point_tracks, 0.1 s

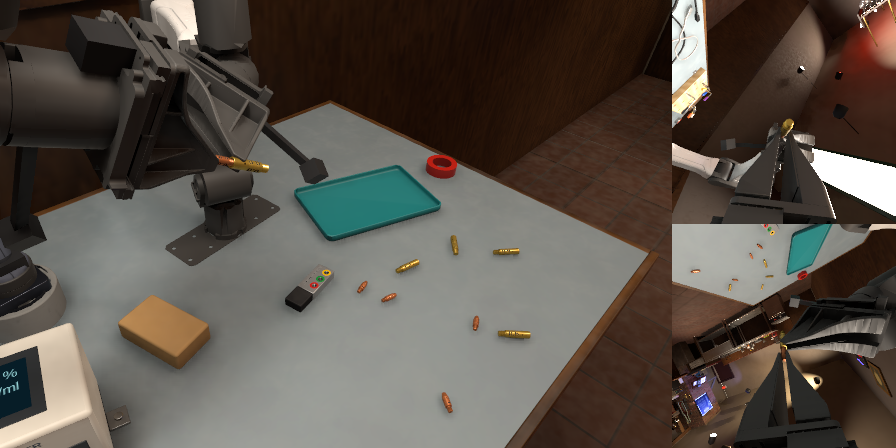R -109 -51 405, 68 -7 73, -56 -69 45, 6. L -87 -58 440, -1 50 -87, 56 -71 -42, 9. Camera 527, 5 -78 -62
0: (35.7, 156.5, 0.318)
1: (208.0, 170.3, 0.399)
2: (193.9, 149.7, 0.411)
10: (256.9, 115.2, 0.544)
11: (244.8, 144.4, 0.434)
12: (229.1, 169.4, 0.446)

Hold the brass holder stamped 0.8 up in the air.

0: (34.0, 145.9, 0.322)
1: (204.2, 170.0, 0.403)
2: (198.6, 146.5, 0.408)
10: (257.6, 115.0, 0.544)
11: (244.4, 146.1, 0.435)
12: (231.3, 167.2, 0.445)
